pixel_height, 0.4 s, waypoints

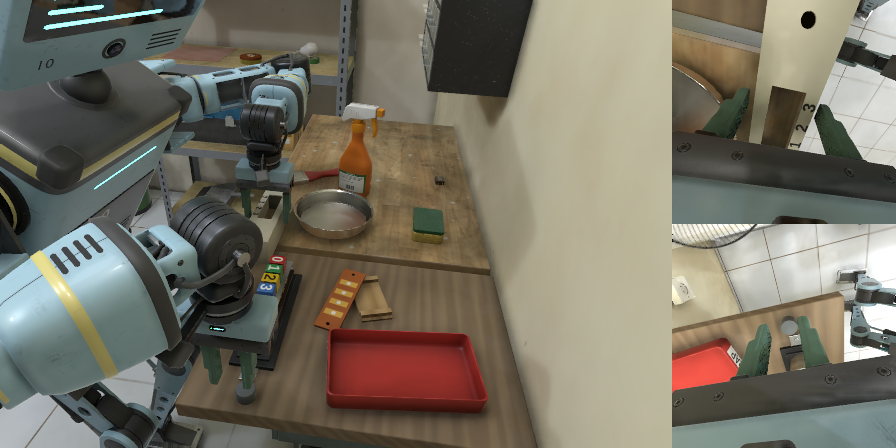R -111 465 358, -1 100 0, -99 -1 13, 31. L -128 514 812, 0 100 0, -99 0 13, 74. Base. Camera 563, 2 55 84, 100 -4 0

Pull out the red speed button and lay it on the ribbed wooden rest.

R231373097500501500500 L266192113500500500464 B500500500
